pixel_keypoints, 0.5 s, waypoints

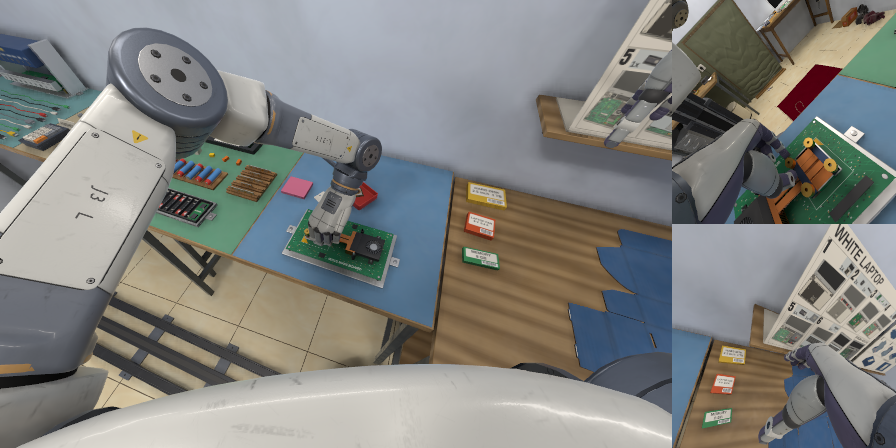R 416 -147 351, 0 59 81, 73 -55 40, 96, tips 15 -12 123, 21 106 124, 4 106 125, -13 107 122, -28 104 102. L -28 30 601, -1 59 81, 57 -67 49, 11, tips 15 -29 124, 15 -65 126, 6 -44 74, -10 -41 66, -22 -39 60. Base. Head -5 54. Camera 564, 0 -59 -81

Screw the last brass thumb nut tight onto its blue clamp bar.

R878185502774370501795324501 L484468505482508506490524501t501500500i500500500m500500500r500500499l500500500 B500500500
